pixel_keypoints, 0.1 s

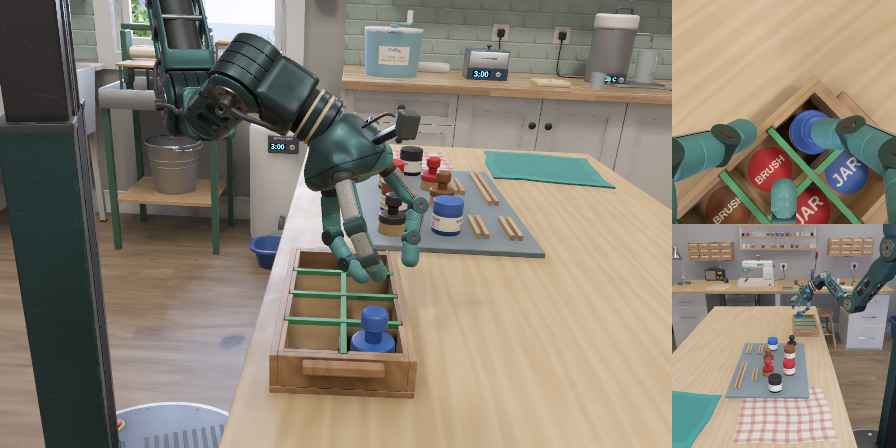R 48 41 630, 32 95 -4, -92 30 -24, 45, tips 0 -30 153, 26 15 153, -28 16 153. Base. Camera 1251, 4 -93 -35

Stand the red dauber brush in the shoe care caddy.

R524366560584502563539528558t500500500i501500500m502500500
